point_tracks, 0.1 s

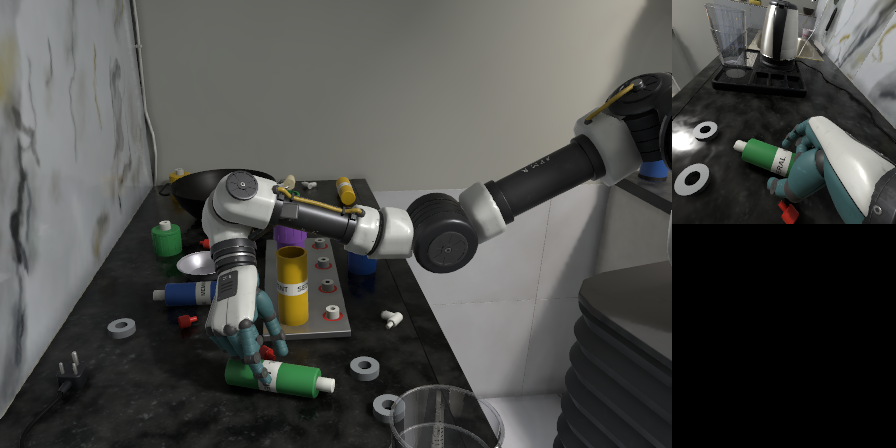R -87 190 767, 43 87 23, -25 36 -90, 33, tips 15 13 124, 15 80 126, 7 44 66, -10 42 58, -22 41 53. Base. Camera 503, 0 -93 -37
0: (230.4, 286.9, 0.740)
1: (278.4, 349.4, 0.791)
2: (264.9, 372.0, 0.743)
3: (0.015, 0.013, 0.124)
4: (0.015, 0.080, 0.126)
5: (0.007, 0.044, 0.066)
6: (-0.010, 0.042, 0.058)
7: (-0.022, 0.041, 0.053)
base: (0.000, 0.000, 0.000)

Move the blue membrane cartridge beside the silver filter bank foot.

0: (222.8, 254.7, 0.731)
1: (271.9, 320.5, 0.782)
2: (254.9, 342.5, 0.732)
3: (0.015, 0.011, 0.124)
4: (0.015, 0.082, 0.126)
5: (0.007, 0.044, 0.072)
6: (-0.010, 0.039, 0.062)
7: (-0.021, 0.040, 0.058)
